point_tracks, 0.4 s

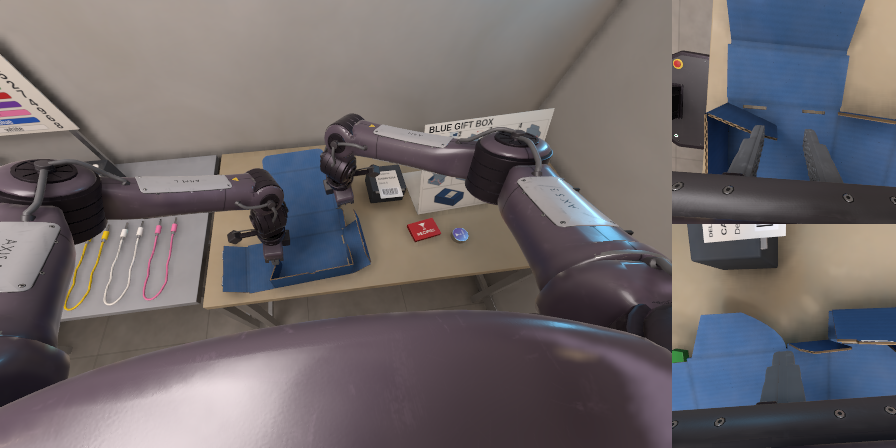R 19 -86 781, 7 23 97, 23 94 -24, 0. L -180 88 752, -14 50 86, -20 -86 47, 40. Base. Camera 775, 0 -49 -87
0: (339.3, 179.1, 0.665)
1: (340.6, 191.9, 0.784)
2: (342.1, 197.8, 0.779)
10: (270.7, 234.0, 0.649)
11: (272.9, 243.8, 0.766)
12: (274.6, 262.3, 0.738)
base: (0.000, 0.000, 0.000)

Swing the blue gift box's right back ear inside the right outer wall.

0: (339.4, 189.5, 0.696)
1: (339.8, 200.2, 0.815)
2: (341.2, 206.1, 0.811)
10: (271.0, 237.0, 0.655)
11: (273.1, 245.7, 0.773)
12: (274.8, 264.4, 0.745)
